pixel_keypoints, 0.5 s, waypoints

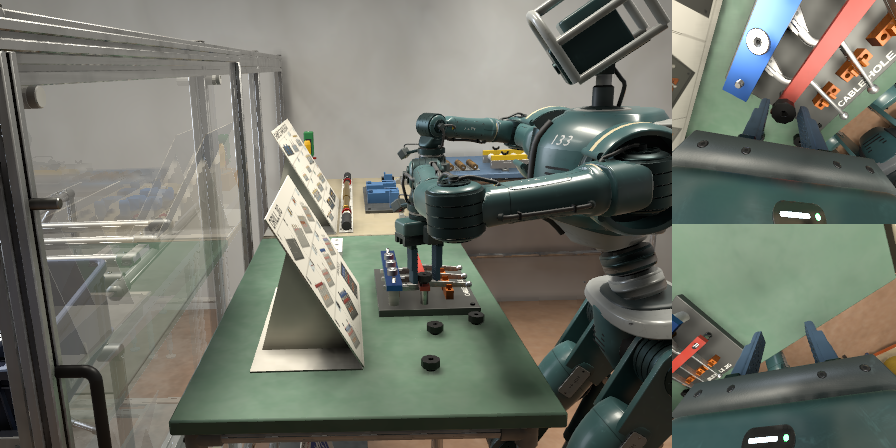R 249 -48 1656, 4 97 25, 44 -24 87, 56. L 181 105 1288, 3 97 24, 94 -11 31, 39. Base. Camera 493, -4 -97 -24

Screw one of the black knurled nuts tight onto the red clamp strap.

R594403500589476500598467500 L587490500588568515587582485 B500500500
